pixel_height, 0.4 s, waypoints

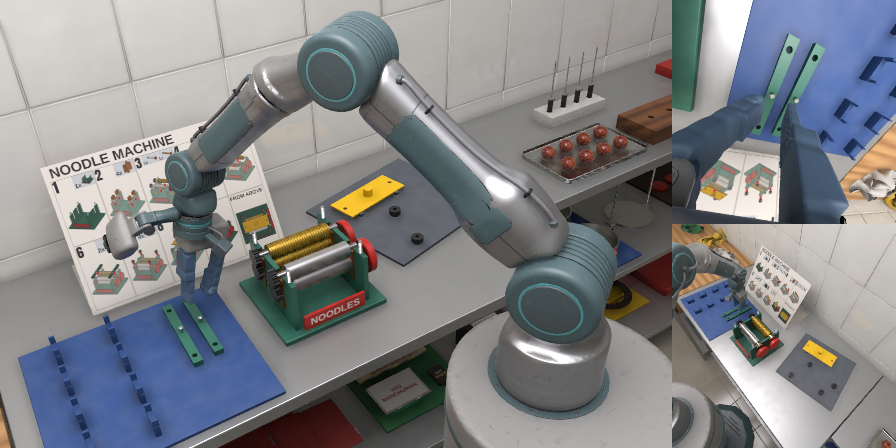R -309 837 997, -18 98 -11, -78 -21 -59, 25. Base. Camera 928, -3 57 82, 100 5 0

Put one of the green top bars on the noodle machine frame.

R195323019498514501500 B500500500
